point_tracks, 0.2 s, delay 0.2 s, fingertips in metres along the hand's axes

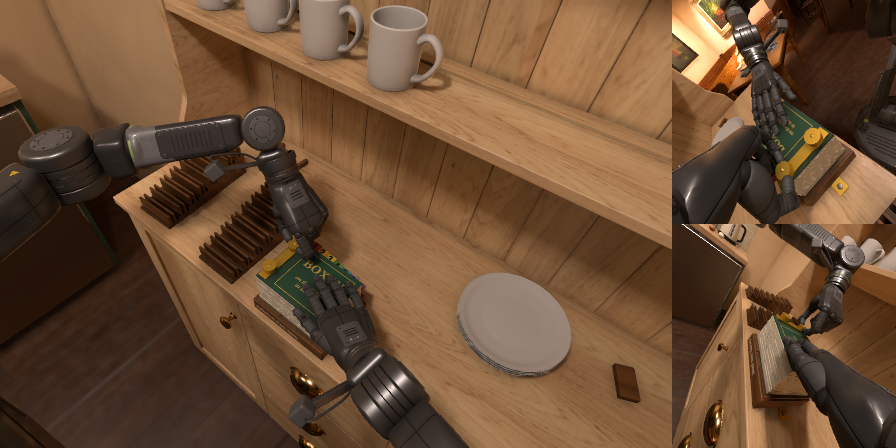R -9 198 703, -12 43 90, -33 -87 37, 30, tips 56 104 74, 27 143 96, 4 154 102, -18 145 97, -40 123 85. L -72 43 772, -3 64 77, -59 -63 50, 10, tips 19 -29 107, 18 -63 108, 7 -45 63, -10 -42 56, -22 -42 51. Base. Camera 726, 3 -65 -76
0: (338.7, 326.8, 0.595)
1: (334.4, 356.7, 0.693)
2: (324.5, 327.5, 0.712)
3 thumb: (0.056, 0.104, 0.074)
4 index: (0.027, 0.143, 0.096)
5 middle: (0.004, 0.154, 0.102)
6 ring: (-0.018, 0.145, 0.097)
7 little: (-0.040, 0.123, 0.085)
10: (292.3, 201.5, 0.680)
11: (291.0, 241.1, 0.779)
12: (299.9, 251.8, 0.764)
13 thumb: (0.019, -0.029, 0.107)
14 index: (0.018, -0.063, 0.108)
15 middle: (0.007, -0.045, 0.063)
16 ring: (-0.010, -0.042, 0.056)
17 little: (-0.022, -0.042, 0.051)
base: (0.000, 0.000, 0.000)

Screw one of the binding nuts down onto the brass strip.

0: (337.4, 326.7, 0.606)
1: (333.0, 356.7, 0.702)
2: (326.0, 336.6, 0.717)
4 index: (0.027, 0.143, 0.098)
5 middle: (0.005, 0.130, 0.121)
7 little: (-0.040, 0.122, 0.086)
10: (293.6, 201.3, 0.682)
11: (290.6, 240.5, 0.782)
12: (301.3, 252.5, 0.765)
13 thumb: (0.020, -0.026, 0.107)
14 index: (0.018, -0.066, 0.108)
16 ring: (-0.010, -0.041, 0.056)
17 little: (-0.021, -0.041, 0.051)
